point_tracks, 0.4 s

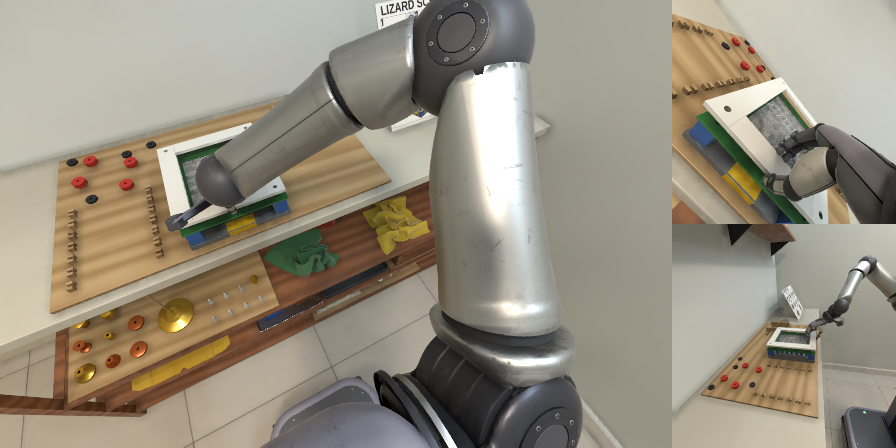R -207 -42 563, -5 49 87, -45 -79 42, 24, tips 13 21 105, 19 58 106, 5 58 106, -9 36 46. Base. Head -27 56. Camera 1415, 0 -56 -83
0: (208.5, 159.3, 0.458)
1: (232.2, 210.0, 0.553)
2: (225.5, 192.9, 0.572)
3: (0.013, 0.021, 0.105)
4: (0.019, 0.058, 0.106)
5: (0.005, 0.058, 0.106)
6: (-0.009, 0.036, 0.046)
base: (0.000, 0.000, 0.000)
head: (-0.464, 0.970)

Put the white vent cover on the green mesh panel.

0: (209.9, 160.5, 0.459)
1: (232.1, 207.7, 0.558)
2: (227.6, 196.3, 0.570)
3: (0.016, 0.048, 0.095)
4: (0.018, 0.042, 0.101)
5: (0.004, 0.042, 0.099)
6: (-0.009, 0.036, 0.047)
